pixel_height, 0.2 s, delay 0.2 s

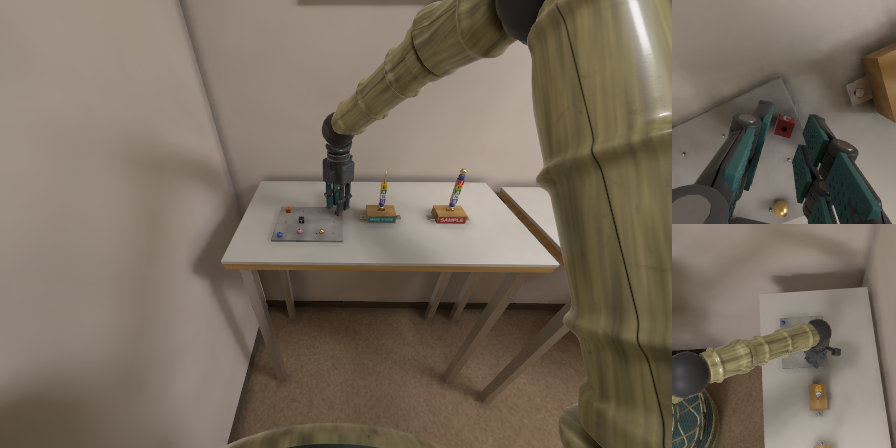R 6 446 666, 0 100 0, 74 0 -68, 30. Camera 497, 0 62 78, 100 0 0

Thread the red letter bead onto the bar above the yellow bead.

R337207033
